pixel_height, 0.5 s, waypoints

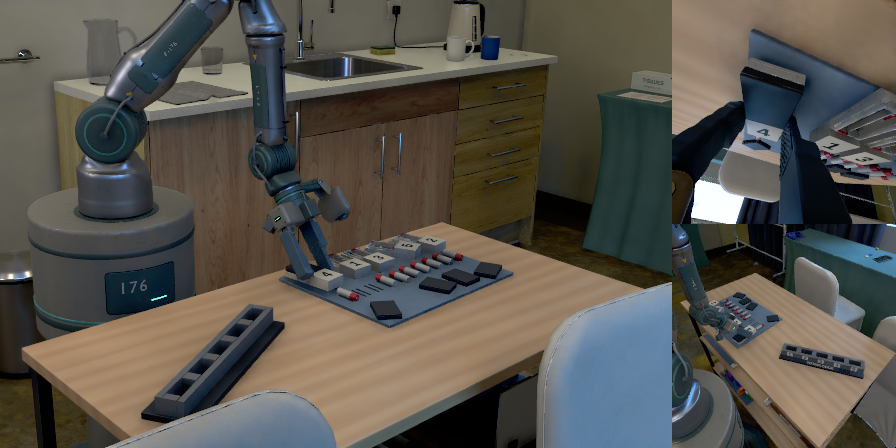R -7 661 1681, 45 79 -41, 65 3 76, 46. Base. Camera 697, 1 32 95, 100 -2 0

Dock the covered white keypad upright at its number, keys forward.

R300248116533498514498 B500500500
